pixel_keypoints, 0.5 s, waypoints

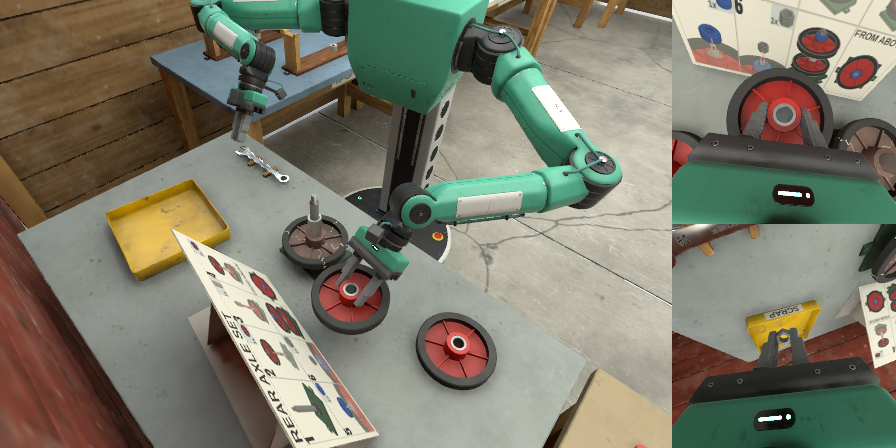R -261 -234 1033, -29 94 18, 71 34 -61, 18. L 30 133 772, -54 80 26, -62 -58 53, 47. Base. Camera 764, 2 -68 -73

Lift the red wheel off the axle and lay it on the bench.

R413301500400367495404369505 L544560570505611563521638573 B500500500
